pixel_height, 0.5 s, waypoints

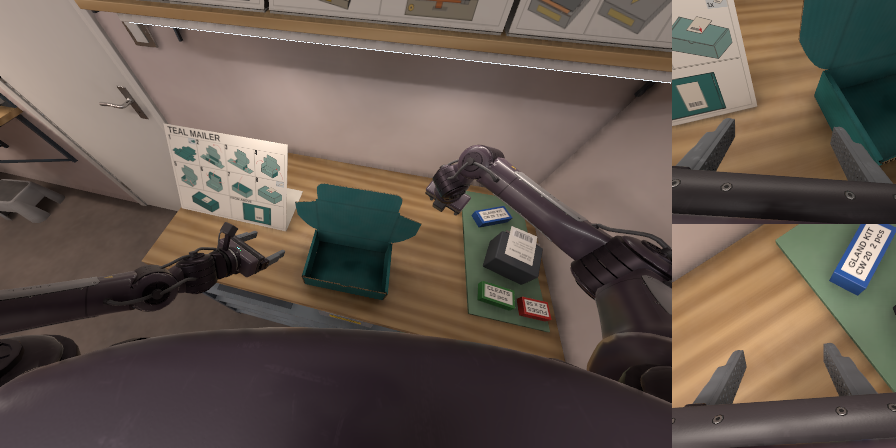R 350 610 451, 36 87 33, 71 -2 -70, 77. L -198 597 300, 42 64 64, 82 2 -57, 95. Base. Head 3 58. Camera 731, 0 85 52, 100 0 0

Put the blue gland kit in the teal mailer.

R444203123500500500500 L265244135500500500500 B494505491
